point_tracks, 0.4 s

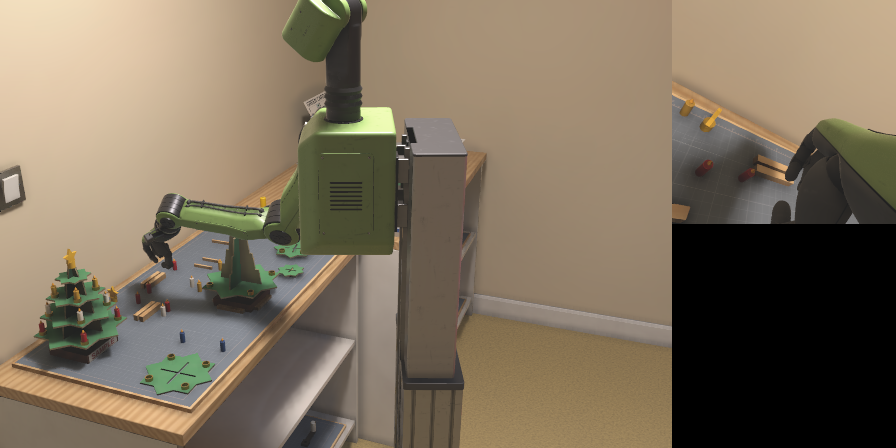R -463 111 1973, 11 85 51, -73 -28 63, 13, tips 17 27 106, 17 66 108, 6 43 74, -10 40 66. Base. Camera 949, -1 -92 -38
0: (149.6, 226.3, 1.911)
1: (164.1, 266.7, 1.963)
2: (156.9, 262.8, 1.983)
3: (0.017, 0.027, 0.106)
4: (0.017, 0.066, 0.108)
5: (0.006, 0.043, 0.074)
6: (-0.010, 0.040, 0.066)
base: (0.000, 0.000, 0.000)

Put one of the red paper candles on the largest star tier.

0: (145.1, 230.5, 1.920)
1: (160.7, 269.8, 1.974)
2: (152.9, 266.2, 1.994)
3: (0.017, 0.027, 0.107)
5: (0.006, 0.043, 0.073)
6: (-0.010, 0.040, 0.065)
